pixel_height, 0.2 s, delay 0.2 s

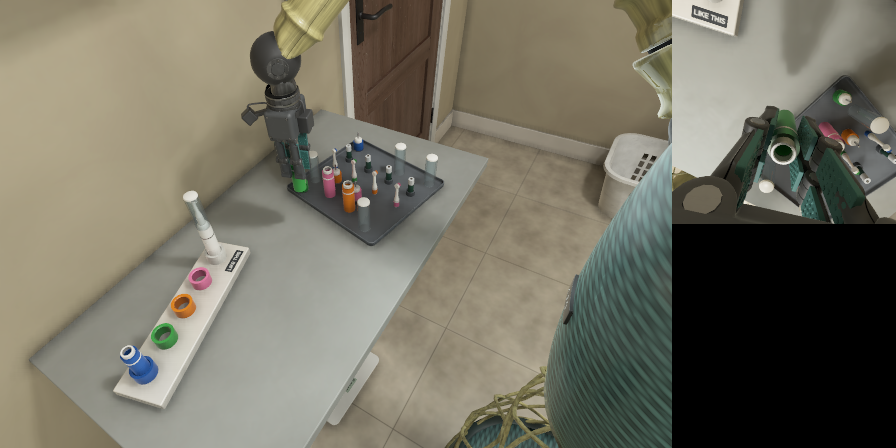R -125 550 701, 1 100 0, 29 0 96, 24. Base. Camera 724, -5 72 69, 100 7 0

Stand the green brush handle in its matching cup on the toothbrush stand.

R260193172500500501477 B500500500
